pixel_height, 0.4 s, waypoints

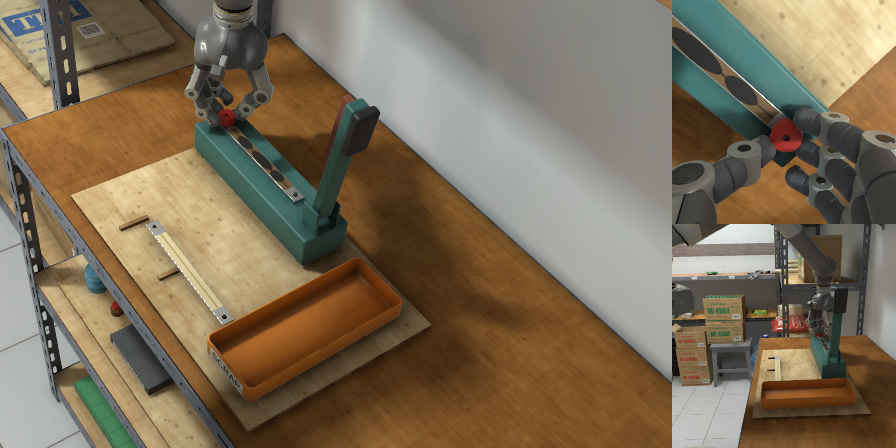R -69 981 1199, 0 100 1, -98 0 21, 17, tips 0 -20 175, 30 17 177, 0 20 178, -30 13 176. Base. Camera 1086, 8 72 69, 99 -11 0

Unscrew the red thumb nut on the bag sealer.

R228107105499506500502t500499500i500502500m500502500r500502500 B500500500
